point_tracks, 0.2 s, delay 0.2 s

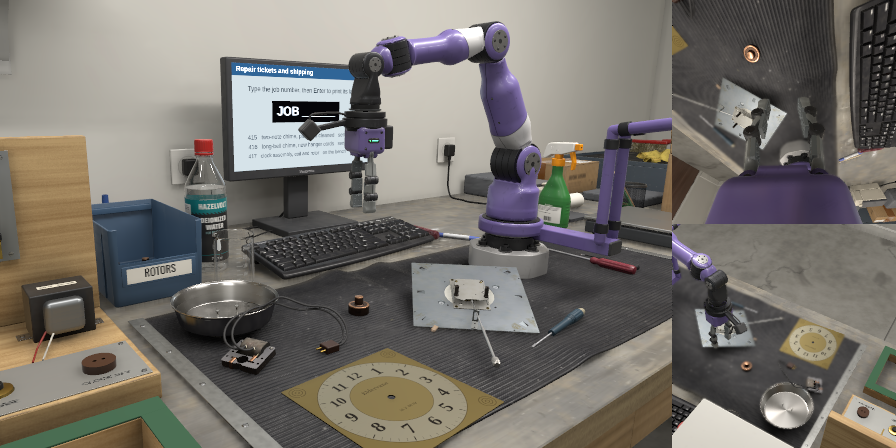R 43 -36 867, -1 97 23, -40 -22 89, 34. Camera 315, 1 -98 -22
0: (363.6, 124.0, 0.839)
1: (369.5, 203.6, 0.843)
2: (354.3, 197.4, 0.891)

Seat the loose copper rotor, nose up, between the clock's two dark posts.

0: (361.6, 172.5, 0.794)
1: (365.8, 256.7, 0.794)
2: (354.2, 247.3, 0.845)
